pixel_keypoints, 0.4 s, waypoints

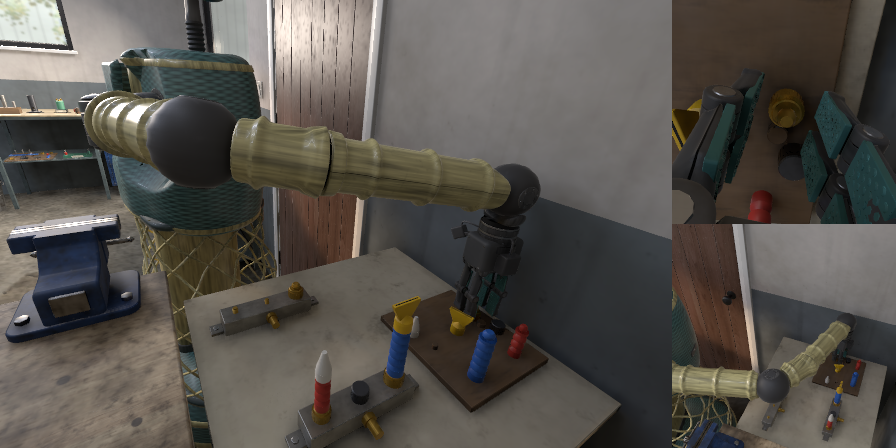R 275 154 625, -6 91 41, 95 -7 29, 39. Base. Camera 434, 5 -91 -41

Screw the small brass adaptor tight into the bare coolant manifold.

R651546512624628511649621510 B500500500
